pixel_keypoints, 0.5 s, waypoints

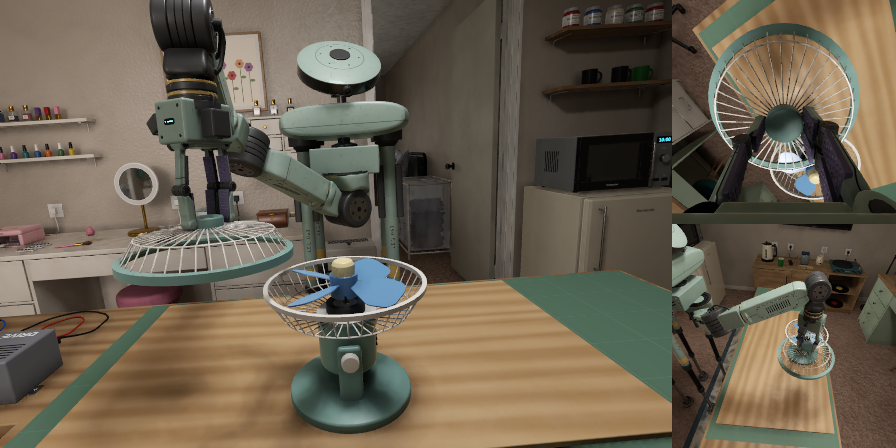R -184 -16 507, 4 99 16, 45 -16 88, 45. Base. Camera 366, -6 -98 -21

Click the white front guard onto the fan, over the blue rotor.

R477333459475474485491465459 B500500500
